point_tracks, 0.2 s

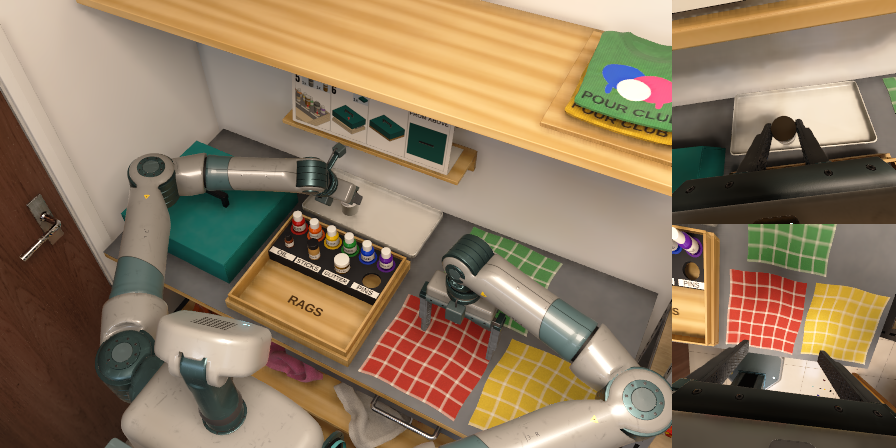R 243 227 1366, 7 64 77, 86 35 -37, 128. L 33 -72 1753, 35 13 93, 86 35 -37, 43. Base. Camera 1404, -7 -64 -77
0: (461.1, 303.6, 1.274)
1: (423.1, 321.6, 1.394)
2: (491.6, 352.2, 1.339)
10: (331.5, 186.4, 1.641)
11: (358.7, 199.2, 1.741)
12: (337.3, 190.8, 1.764)
base: (0.000, 0.000, 0.000)

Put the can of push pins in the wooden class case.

10: (329.4, 182.7, 1.595)
11: (357.0, 195.9, 1.695)
12: (335.8, 187.7, 1.717)
